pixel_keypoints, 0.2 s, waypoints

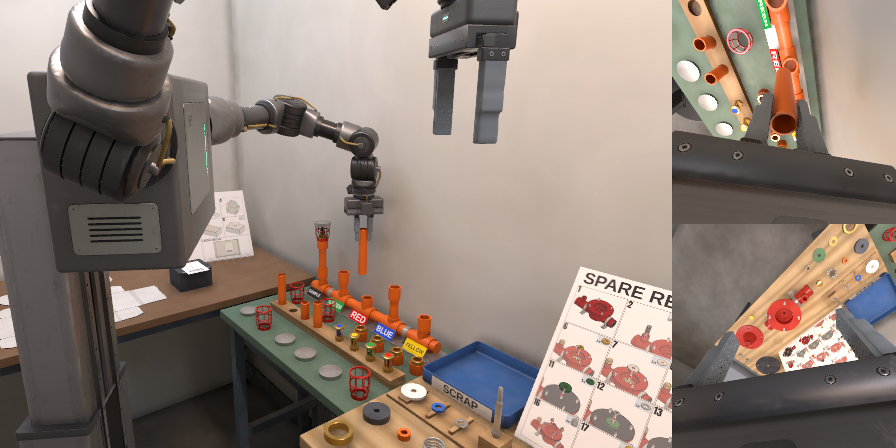R 133 -102 502, -1 97 25, -12 -25 96, 110. L 83 38 1449, 0 97 26, 98 -5 18, 25. Base. Camera 668, 1 -97 -25

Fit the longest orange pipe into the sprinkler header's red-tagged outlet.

R632170499 L532459500534515498528517501 B500500499
